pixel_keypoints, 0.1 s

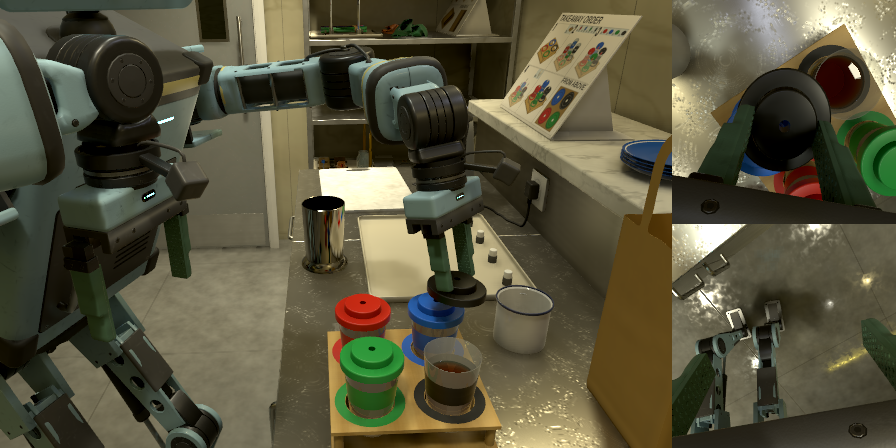R -190 69 509, 1 92 39, -32 38 -87, 110. L 159 67 680, 19 96 22, -69 29 -66, 44. Base. Camera 517, -1 -92 -40

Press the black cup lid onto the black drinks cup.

R289431501 L606459496607603499631577495 B500500500
